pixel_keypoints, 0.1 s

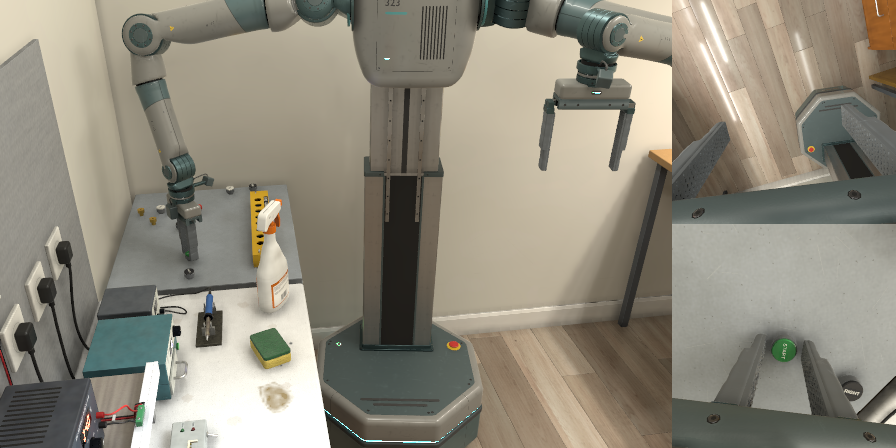R -412 79 1801, 1 88 47, 57 39 -72, 41. L 483 -121 1272, 1 88 48, -100 -1 4, 128. Base. Camera 948, -1 -88 -48

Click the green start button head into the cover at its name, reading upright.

R349484500353538492356543508 L750321500702408500777408500 B500500500
